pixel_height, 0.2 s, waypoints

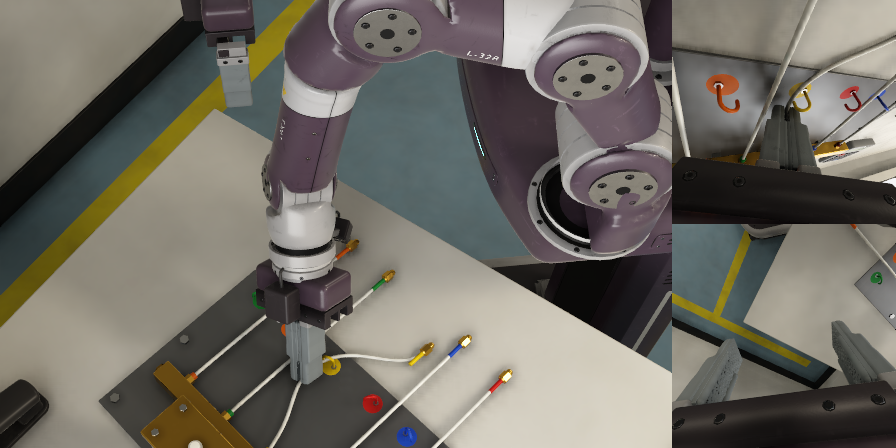R -111 798 706, 0 100 0, 10 0 -99, 94. L -35 985 424, 2 82 -57, 80 -36 -49, 3. Base. Camera 1008, 0 85 53, 100 0 0

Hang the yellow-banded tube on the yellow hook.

R235058211 L311370023500500500497 B500500500
